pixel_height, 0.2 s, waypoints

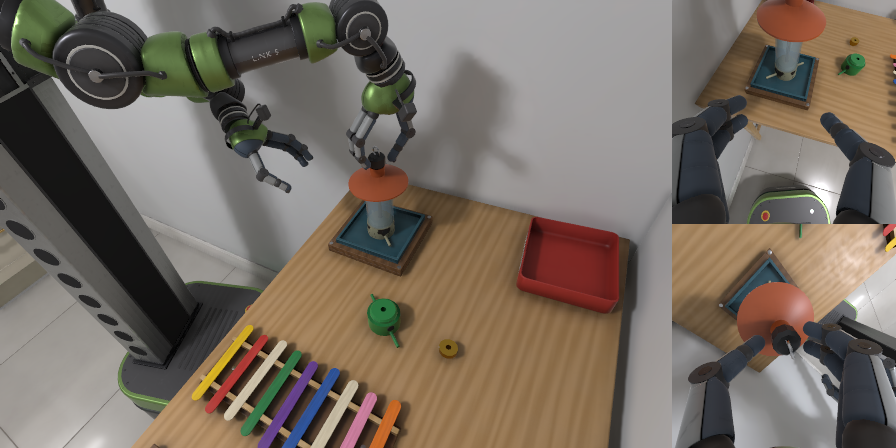R 28 395 591, -20 98 -9, -90 -22 -38, 42, tips 0 -30 145, 12 29 146, -12 29 146. L -145 452 654, 72 64 -26, -33 0 -94, 82, tips 0 50 145, 12 -49 147, -12 -49 147. Base. Camera 606, -9 68 73, 99 13 0

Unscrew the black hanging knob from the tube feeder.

R377155211500500500492t500508500i500492500m500493500 L294170154500500500501t500499500i500500500m500500500
